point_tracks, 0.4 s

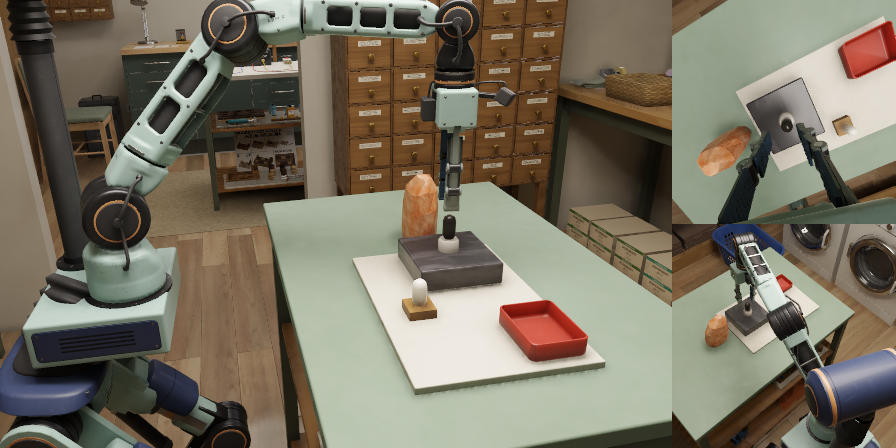R 194 -53 1013, 3 92 39, 0 39 -92, 45. Base. Camera 499, -3 -92 -38
0: (451.2, 122.9, 0.967)
1: (444.7, 185.9, 1.043)
2: (451.2, 198.6, 0.983)
base: (0.000, 0.000, 0.000)

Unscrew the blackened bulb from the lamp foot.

0: (451.9, 125.0, 0.961)
1: (448.2, 188.2, 1.037)
2: (450.0, 201.2, 0.977)
